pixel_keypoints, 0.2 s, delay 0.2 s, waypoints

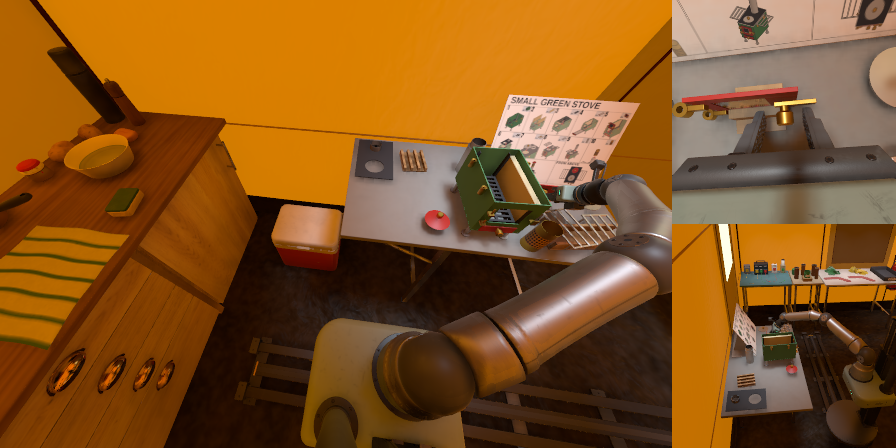R 767 -90 818, 9 1 100, 99 14 -9, 44. Base. Camera 667, 0 -57 -82

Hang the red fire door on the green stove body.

R744455499709461497715462502 B500500500
